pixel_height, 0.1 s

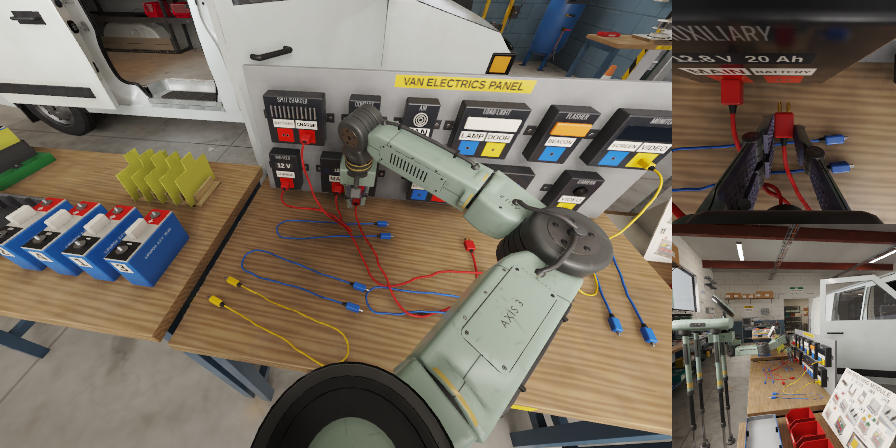R 58 454 538, 4 96 27, 99 0 -15, 22. Base. Head 8 46. Camera 531, 0 72 70, 100 0 0

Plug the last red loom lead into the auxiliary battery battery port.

R356197078500500500478 B500500500
